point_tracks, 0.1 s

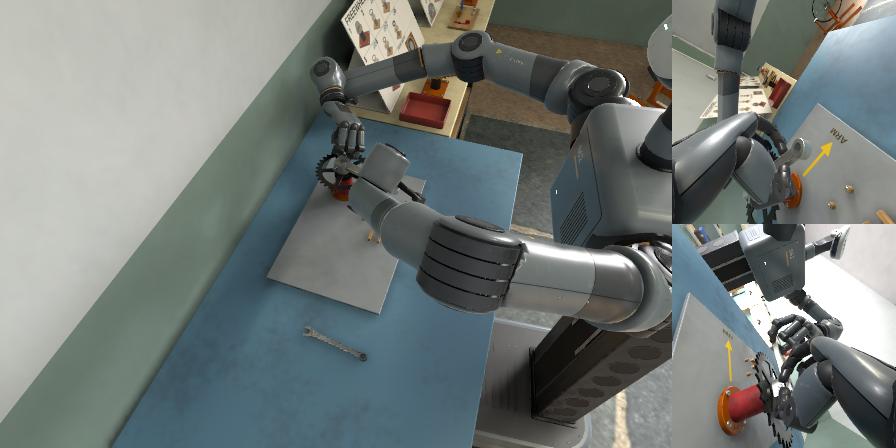R 21 -154 1058, -14 97 18, 53 23 -81, 0, tips 17 34 107, 25 55 110, 6 44 69, -13 41 62. L 97 -95 1012, -25 42 87, -41 77 -49, 4, tips 18 -32 108, 25 -59 109, 6 -45 63, -14 -43 56. Camera 1682, -3 -61 -79
0: (351.3, 107.1, 1.036)
1: (341.4, 157.9, 1.067)
2: (346.1, 158.9, 1.050)
3: (0.017, 0.034, 0.107)
4: (0.025, 0.055, 0.110)
5: (0.006, 0.044, 0.069)
6: (-0.013, 0.041, 0.062)
10: (397.0, 152.3, 0.907)
11: (375.5, 185.3, 1.006)
12: (379.3, 177.7, 1.017)
13: (0.018, -0.032, 0.108)
14: (0.025, -0.059, 0.109)
15: (0.006, -0.045, 0.063)
16: (-0.014, -0.043, 0.056)

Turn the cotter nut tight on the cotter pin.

0: (359.7, 110.1, 1.024)
1: (340.4, 157.6, 1.068)
2: (346.8, 161.0, 1.052)
3: (0.016, 0.030, 0.108)
4: (0.025, 0.058, 0.110)
10: (396.5, 153.1, 0.908)
11: (375.3, 185.5, 1.008)
12: (378.4, 179.1, 1.017)
13: (0.020, -0.041, 0.104)
14: (0.024, -0.048, 0.103)
16: (-0.013, -0.043, 0.056)
